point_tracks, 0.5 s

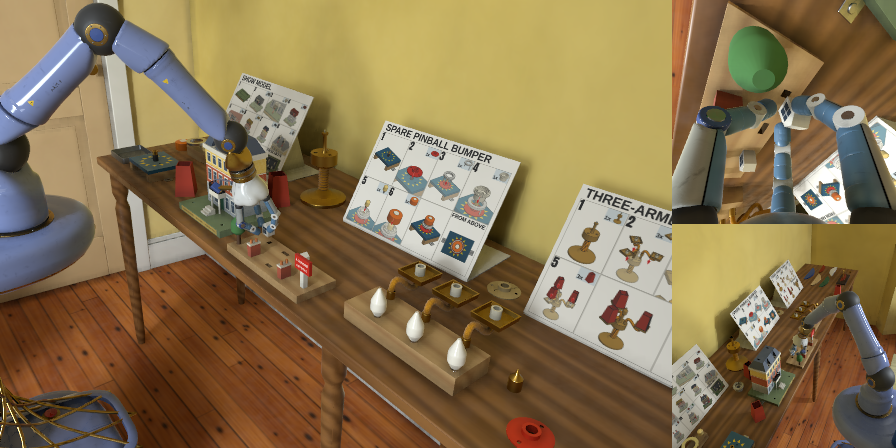R -180 6 1395, 20 78 60, 74 -52 43, 20, tips 0 -17 145, 17 7 146, -17 8 147. Base. Camera 701, 4 -90 -44
0: (247.2, 185.7, 1.323)
1: (255.0, 229.8, 1.386)
2: (267.9, 221.3, 1.403)
3: (0.000, -0.017, 0.145)
4: (0.017, 0.007, 0.146)
5: (-0.017, 0.008, 0.147)
base: (0.000, 0.000, 0.000)

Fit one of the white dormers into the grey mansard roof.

0: (244.2, 152.5, 1.294)
1: (254.2, 197.7, 1.360)
2: (262.6, 192.5, 1.371)
4: (0.011, 0.006, 0.144)
5: (-0.011, 0.007, 0.144)
